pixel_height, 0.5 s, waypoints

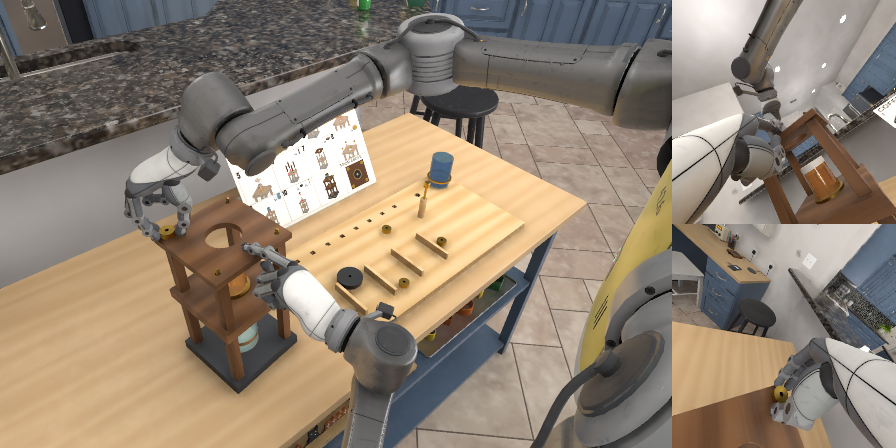R -261 515 582, 1 100 1, -100 1 -5, 24, tips 15 30 134, 26 67 136, 7 73 136, -11 44 71. L -107 585 523, -75 49 44, 43 87 -24, 0, tips 27 -85 102, 31 -119 131, 5 -44 70, -11 -40 63. Base. Camera 836, 2 65 76, 100 -2 0

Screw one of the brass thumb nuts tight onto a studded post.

R165228321499538500478t501514496i499494498m499493498r500501496 L260288246498500499500t500500500i498521505m500500499r500500500 B500500500
